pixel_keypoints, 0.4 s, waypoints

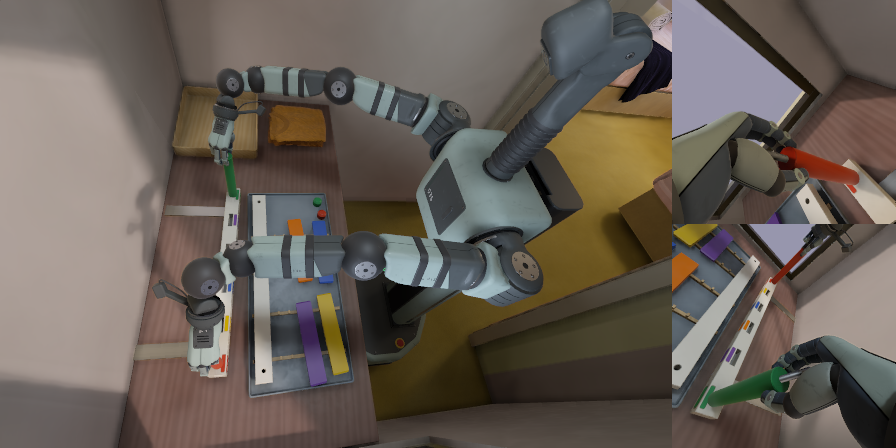R -316 -192 903, -19 51 84, -21 81 -54, 22, tips 12 21 104, 20 56 106, 5 55 105, -9 34 52. L -268 265 639, -19 50 84, -8 -86 50, 22, tips 13 -19 104, 20 -53 105, 5 -54 105, -8 -34 53. Base. Camera 1727, 19 -50 -84

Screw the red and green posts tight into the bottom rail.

R386352500392395496389404505t501515496i499490497m499493497r500501497 L359674503370680497369701508t500487497i499507498m500507498r500500497 B500500500
